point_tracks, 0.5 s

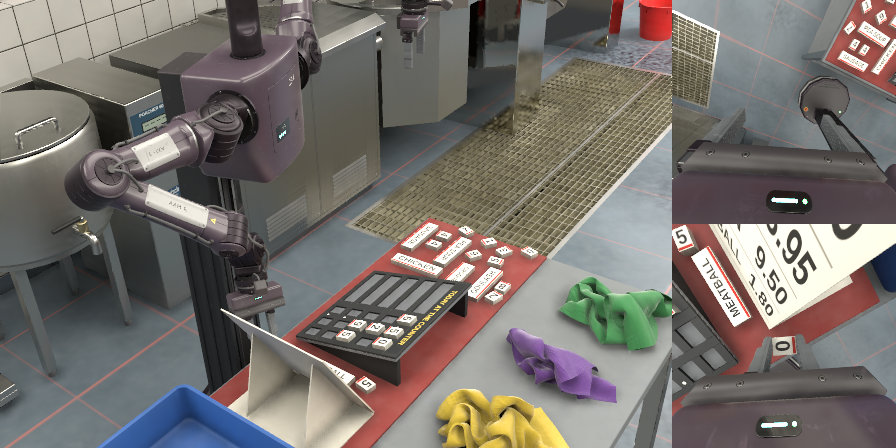R -152 253 1658, 18 96 21, -90 25 -37, 33. L 212 -454 2101, 6 85 53, -35 51 -79, 110. Base. Camera 1145, -6 -85 -53
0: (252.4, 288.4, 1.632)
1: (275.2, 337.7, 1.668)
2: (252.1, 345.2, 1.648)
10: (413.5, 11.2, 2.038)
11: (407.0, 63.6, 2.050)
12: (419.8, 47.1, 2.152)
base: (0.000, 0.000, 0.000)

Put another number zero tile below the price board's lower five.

0: (278.9, 282.1, 1.643)
1: (293.5, 335.1, 1.668)
2: (273.1, 337.4, 1.662)
10: (413.7, 11.3, 2.038)
11: (407.3, 63.8, 2.050)
12: (420.1, 47.2, 2.152)
